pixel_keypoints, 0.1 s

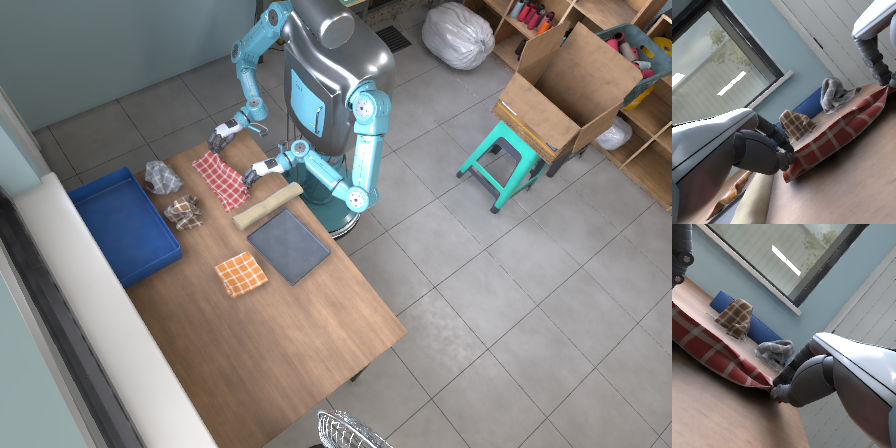R -449 -274 1768, -54 71 45, -57 8 -82, 0, tips 12 34 125, 18 48 124, 5 50 125. L -314 -146 1711, -63 60 50, 57 -8 82, 0, tips 16 -48 123, 22 -59 125, 4 -44 121. Base. Camera 1505, 13 -48 -87

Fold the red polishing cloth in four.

R396351506383389505380389505t506526490i502488494m500493496 L434405507418438506414438506t502480489i498515494m500501499
